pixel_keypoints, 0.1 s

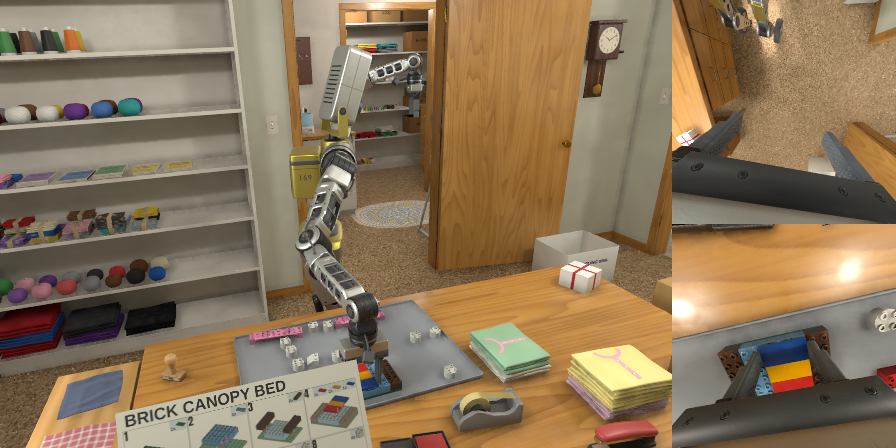R 70 387 1082, 4 93 35, -95 15 -27, 63. L 336 -480 1891, 5 94 35, -1 -35 94, 110. Base. Camera 795, -4 -94 -35

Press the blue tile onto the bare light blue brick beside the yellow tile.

R526675503540730501513741503 L577290500 B500500500
